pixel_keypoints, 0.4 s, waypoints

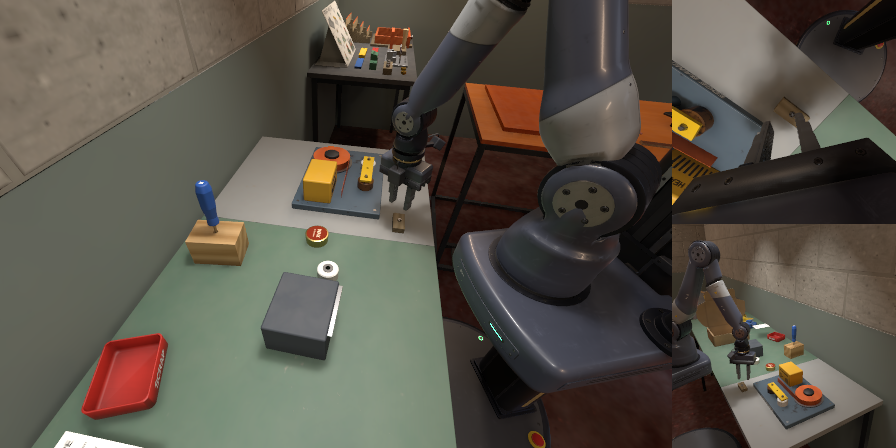R 161 -58 753, 3 70 71, 71 48 -51, 33. Base. Camera 534, 3 -73 -68

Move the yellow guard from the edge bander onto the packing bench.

R550379508540420530563431537 B500500500
